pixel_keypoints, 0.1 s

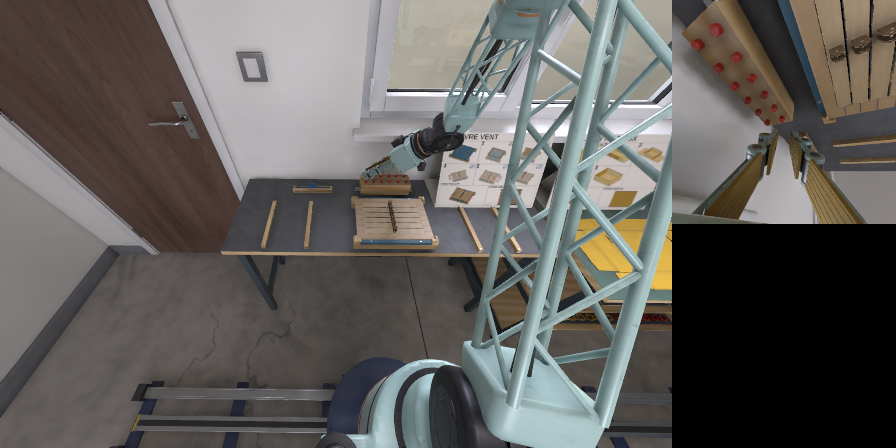R 140 -215 932, -55 16 82, -54 67 -51, 24. Base. Head 0 50. Camera 707, 0 -64 -77

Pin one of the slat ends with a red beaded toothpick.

R552408515534418515528426516 B500500500
